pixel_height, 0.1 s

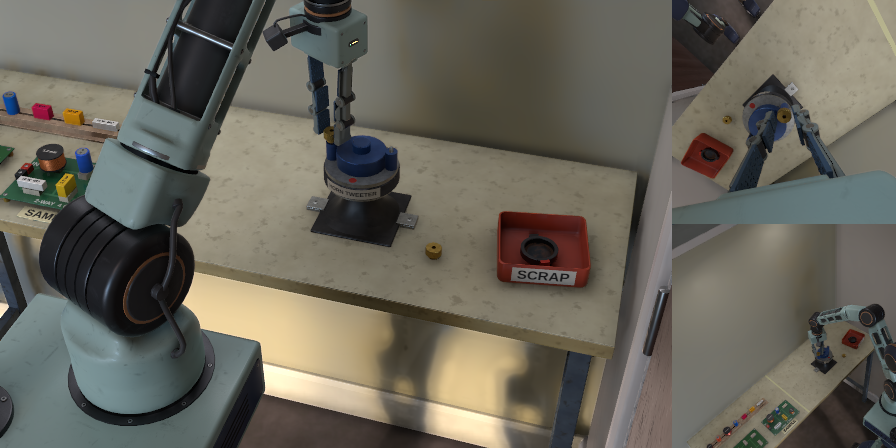R -25 783 1154, 0 100 0, -70 0 71, 30. Base. Camera 944, -2 64 76, 100 2 0

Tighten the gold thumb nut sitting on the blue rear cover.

R331123161500445500500 B500500500
